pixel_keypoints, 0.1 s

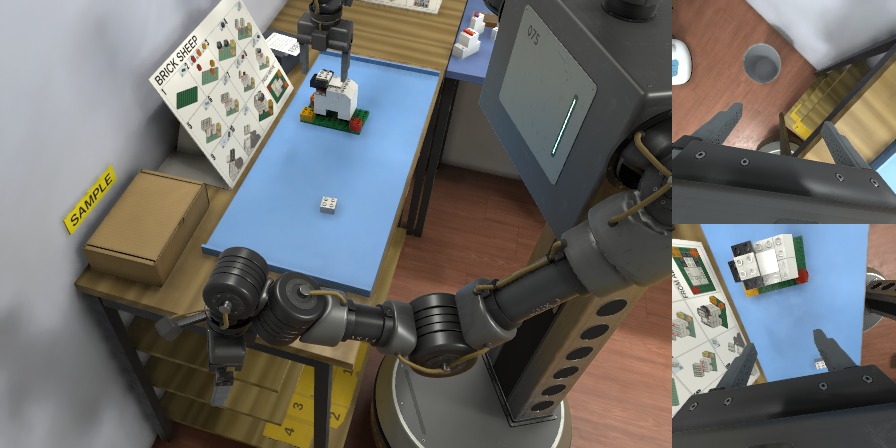R -25 -339 1259, -3 67 75, 95 24 -18, 80. L -188 219 889, -27 68 68, -19 -73 65, 110. Base. Camera 927, 3 -67 -75

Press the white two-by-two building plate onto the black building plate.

done
